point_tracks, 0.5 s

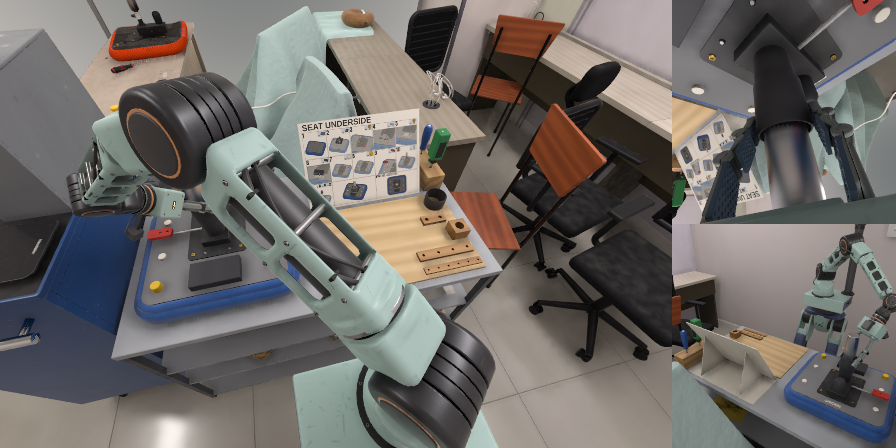R -366 -52 761, 18 0 98, -96 -22 17, 64. Base. Camera 770, 0 -62 -78
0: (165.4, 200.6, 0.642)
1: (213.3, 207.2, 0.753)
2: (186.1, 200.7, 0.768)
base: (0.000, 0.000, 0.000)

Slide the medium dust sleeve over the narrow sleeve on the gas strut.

0: (175.7, 215.6, 0.683)
1: (218.2, 219.4, 0.795)
2: (195.0, 213.7, 0.808)
